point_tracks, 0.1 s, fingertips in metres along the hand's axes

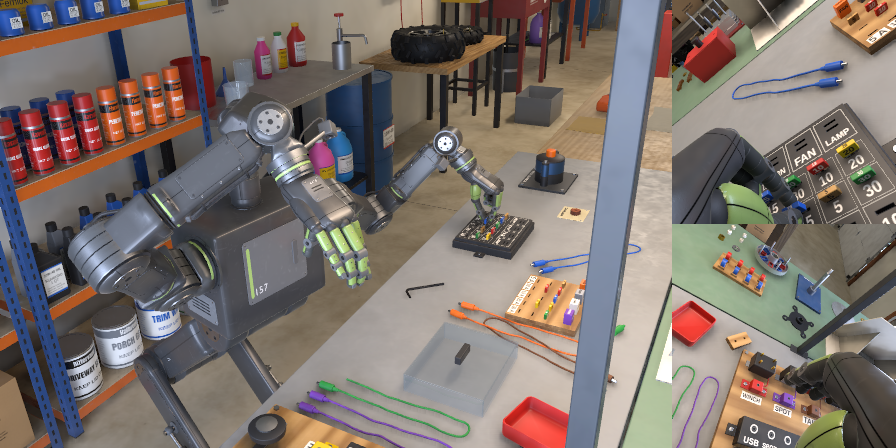R -2 57 1010, 5 90 43, 72 27 -64, 96, tips 15 -12 123, 21 106 124, 4 106 125, -13 107 122, -28 104 102. L 390 -18 1733, 10 91 41, -88 -12 46, 0, tips 15 -39 124, 17 -55 125, 7 -45 63, -10 -43 56, -22 -42 51. Base. Camera 1676, -5 -90 -44
0: (329.3, 187.2, 0.958)
1: (307.3, 249.2, 1.048)
2: (362.4, 272.7, 0.973)
3 thumb: (0.015, -0.012, 0.123)
4 index: (0.021, 0.106, 0.124)
5 middle: (0.004, 0.106, 0.125)
6 ring: (-0.013, 0.107, 0.122)
7 little: (-0.028, 0.104, 0.102)
10: (485.5, 172.5, 1.684)
11: (481.9, 215.5, 1.738)
12: (489.5, 216.3, 1.729)
13 thumb: (0.015, -0.039, 0.124)
14 index: (0.017, -0.055, 0.125)
15 middle: (0.007, -0.045, 0.063)
16 ring: (-0.010, -0.043, 0.056)
17 little: (-0.022, -0.042, 0.051)
base: (0.000, 0.000, 0.000)

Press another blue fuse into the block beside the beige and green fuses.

0: (329.4, 187.4, 0.958)
1: (307.4, 249.3, 1.048)
2: (362.4, 272.8, 0.973)
10: (484.5, 173.3, 1.684)
11: (482.3, 216.4, 1.737)
12: (489.9, 216.9, 1.729)
13 thumb: (0.016, -0.049, 0.121)
14 index: (0.018, -0.045, 0.122)
15 middle: (0.007, -0.044, 0.063)
16 ring: (-0.010, -0.042, 0.056)
17 little: (-0.021, -0.042, 0.051)
